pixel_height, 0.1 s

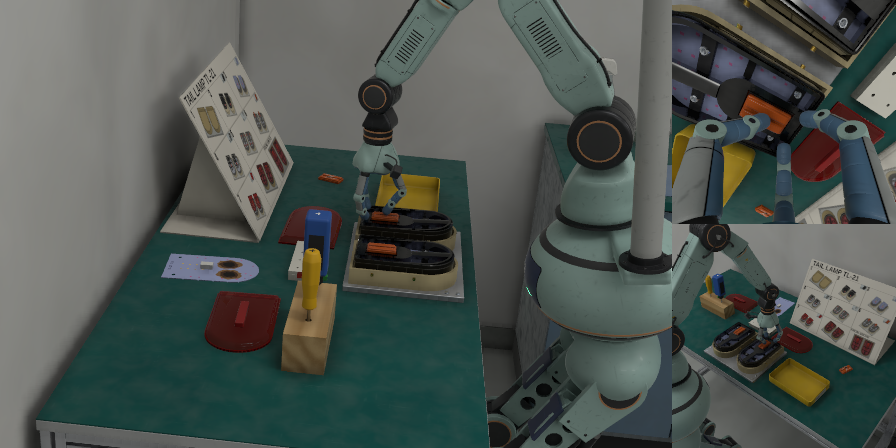R 129 792 1882, 2 100 0, -99 2 11, 41, tips 0 -26 144, 25 15 147, -25 15 146. Base. Camera 871, 3 40 91, 100 -6 0

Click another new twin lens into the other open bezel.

R371212067500500503504t500494505i500500500m500500500 B500500500
